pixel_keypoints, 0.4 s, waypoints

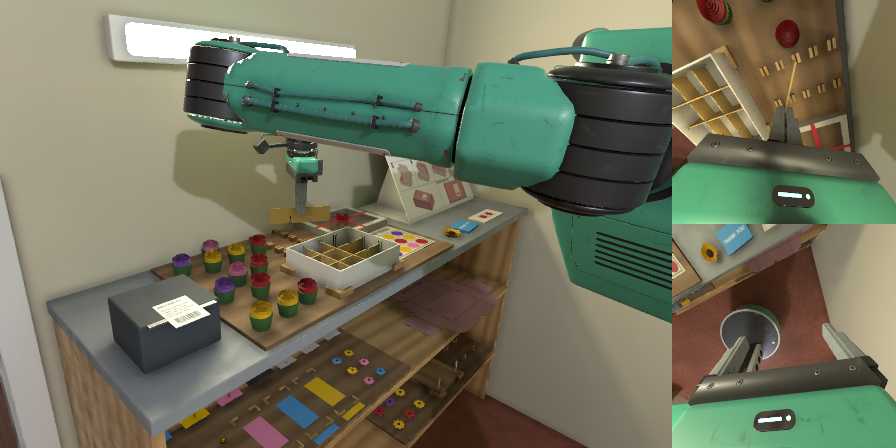R 570 -205 1019, -4 94 33, 82 -15 55, 110. L -80 -37 953, -4 94 34, -30 -34 89, 1. Base. Camera 1195, 4 -94 -33

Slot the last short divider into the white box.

R744295500 L495403467494482465492485470 B500500500
